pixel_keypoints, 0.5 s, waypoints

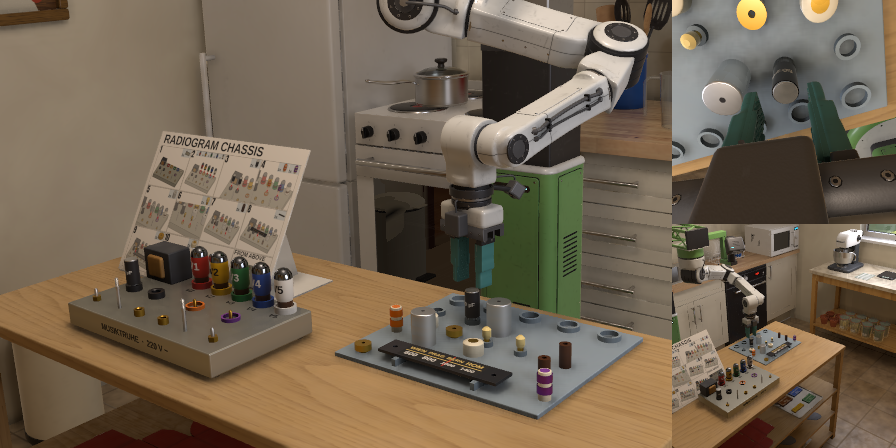R 222 84 1554, 5 96 27, -62 -18 76, 40. Base. Camera 608, -5 -96 -27

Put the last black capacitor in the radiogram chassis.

R633505508643614513626606502 B500500500
